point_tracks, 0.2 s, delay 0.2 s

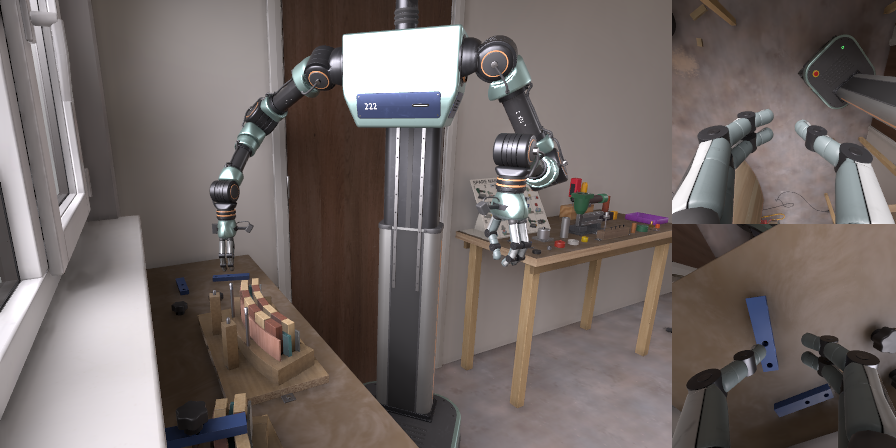R -344 128 1351, 1 98 20, 8 20 -98, 39, tips 0 -29 145, 12 27 146, -12 27 146. L 374 72 933, 0 97 25, -33 -24 91, 23, tips 0 21 145, 12 -19 146, -12 -19 146. Base. Camera 1320, -1 -97 -25
0: (226.2, 226.3, 1.327)
1: (230.1, 260.1, 1.379)
2: (227.0, 265.3, 1.322)
3: (0.000, -0.029, 0.145)
4: (0.012, 0.027, 0.146)
5: (-0.012, 0.027, 0.146)
10: (508.1, 202.5, 0.903)
11: (496.1, 252.3, 0.953)
12: (509.6, 258.3, 0.913)
13: (0.000, 0.021, 0.145)
14: (0.012, -0.019, 0.146)
15: (-0.012, -0.019, 0.146)
base: (0.000, 0.000, 0.000)

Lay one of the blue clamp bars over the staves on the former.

0: (227.5, 230.3, 1.356)
1: (230.5, 263.2, 1.408)
2: (229.0, 268.5, 1.351)
10: (508.1, 202.6, 0.903)
11: (496.0, 252.3, 0.953)
12: (509.8, 258.3, 0.913)
13: (0.000, 0.022, 0.145)
